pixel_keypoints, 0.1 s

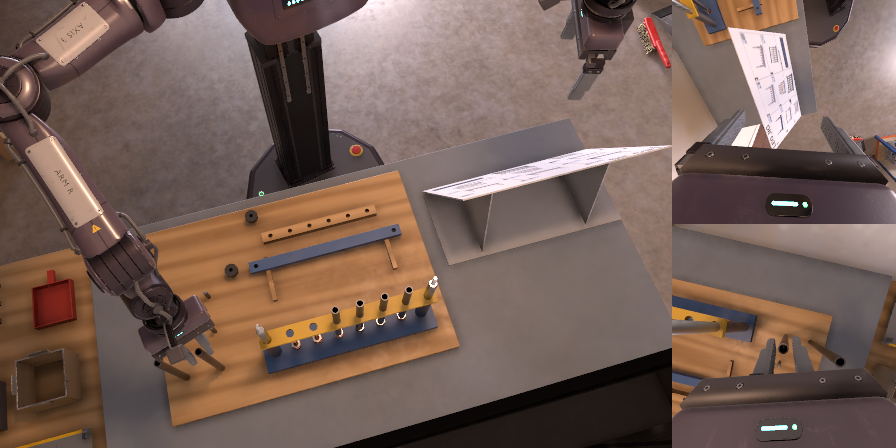R -249 235 1019, 22 62 75, -84 51 -18, 23. L 380 -260 900, 3 38 92, 6 -92 38, 110. Base. Camera 1216, -3 -39 -92

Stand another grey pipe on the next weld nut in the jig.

R336643503375682502354700502 L764175499 B500500500
